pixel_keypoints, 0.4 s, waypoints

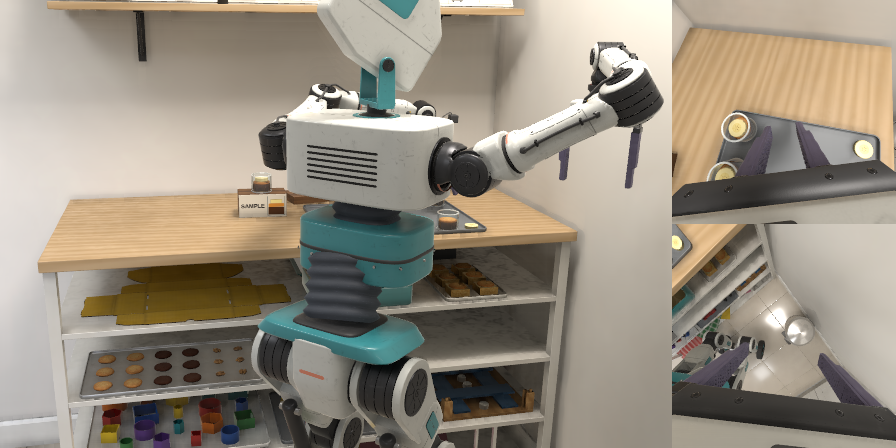R 566 -100 1588, -1 96 27, 84 16 -53, 128. L 341 -107 2173, 37 80 47, 52 24 -82, 44. Base. Camera 560, 1 -96 -27

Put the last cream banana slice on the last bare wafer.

R762349500 L622417444638479435628470440 B500500500
